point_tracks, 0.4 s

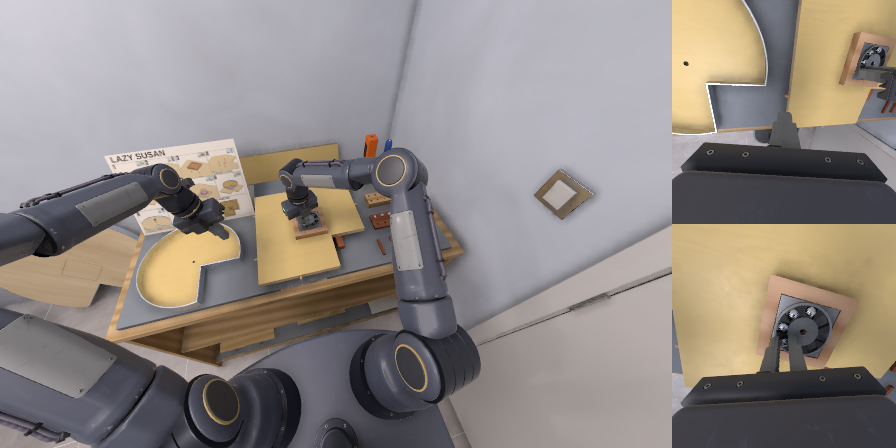R -119 -5 814, 0 62 79, 83 -44 35, 12. L -329 32 658, 26 55 80, 93 -36 -5, 0. Base. Head -14 52. Camera 739, 0 -61 -79
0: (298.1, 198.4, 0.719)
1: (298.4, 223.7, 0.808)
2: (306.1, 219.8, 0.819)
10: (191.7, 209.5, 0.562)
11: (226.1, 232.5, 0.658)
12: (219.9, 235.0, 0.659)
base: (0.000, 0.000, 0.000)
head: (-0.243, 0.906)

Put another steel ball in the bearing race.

0: (298.5, 198.7, 0.720)
1: (300.3, 223.1, 0.810)
2: (305.1, 220.7, 0.817)
10: (191.6, 209.5, 0.562)
11: (226.0, 232.6, 0.658)
12: (219.8, 235.0, 0.659)
